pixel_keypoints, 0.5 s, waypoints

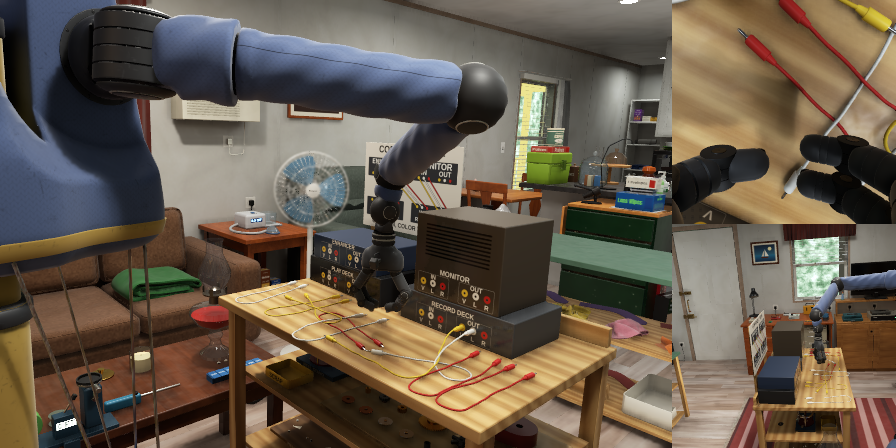R 117 225 1375, -3 98 17, -90 -10 42, 22, tips 0 -23 159, 15 21 160, -15 21 160. Base. Camera 1319, 3 -98 -18

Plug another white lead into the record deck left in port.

R544568541549635533536628547t500500500i500500500m500500500 B500500500
